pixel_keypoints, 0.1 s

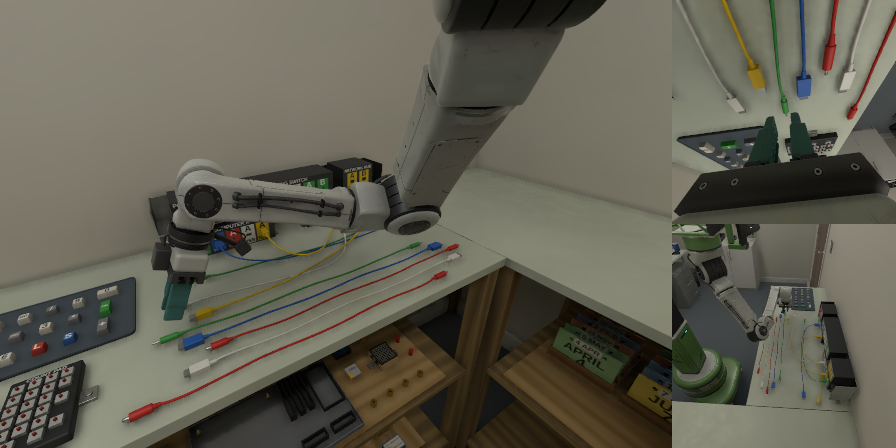R -282 145 527, -32 92 21, 55 36 -76, 21. Base. Camera 419, -3 -89 -45

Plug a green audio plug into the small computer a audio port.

R353537505336621505339641505
